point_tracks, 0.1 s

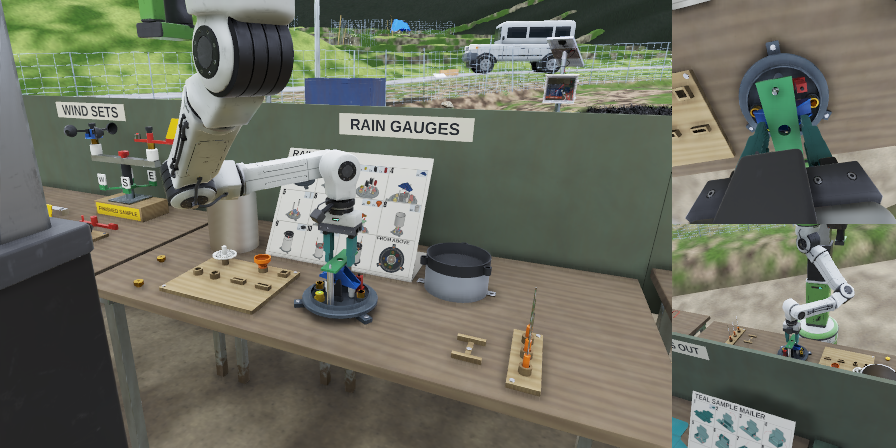R 10 84 1088, 0 95 32, 91 14 -40, 47. Base. Camera 548, 0 -95 -33
0: (339.2, 210.4, 1.049)
1: (326.7, 255.0, 1.101)
2: (351.6, 259.5, 1.075)
base: (0.000, 0.000, 0.000)

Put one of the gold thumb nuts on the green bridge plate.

0: (339.2, 209.3, 1.048)
1: (325.4, 253.7, 1.102)
2: (353.0, 258.8, 1.073)
